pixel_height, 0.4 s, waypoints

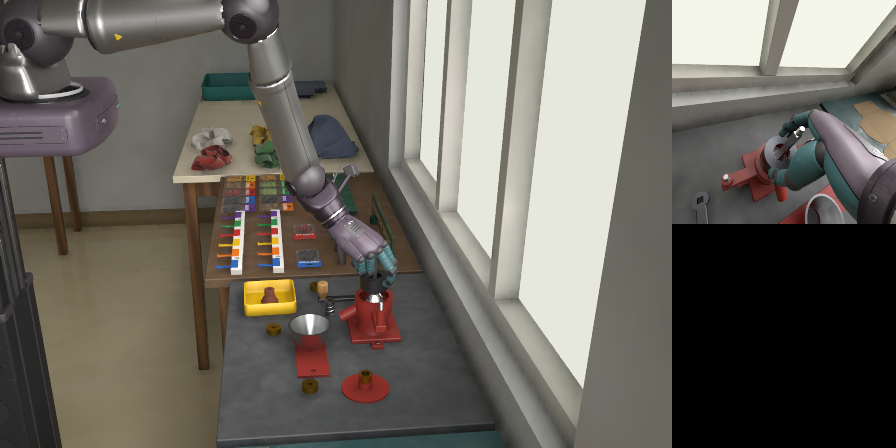R 76 622 1252, 18 96 23, 77 0 -63, 51, tips 15 15 124, 24 80 125, 6 81 125, -10 42 56, -22 42 51. Base. Camera 751, 0 38 92, 100 0 0

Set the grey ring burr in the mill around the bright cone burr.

R373278118500500500485t501518497i499491499m500490498r500500500l500500500 B500500500
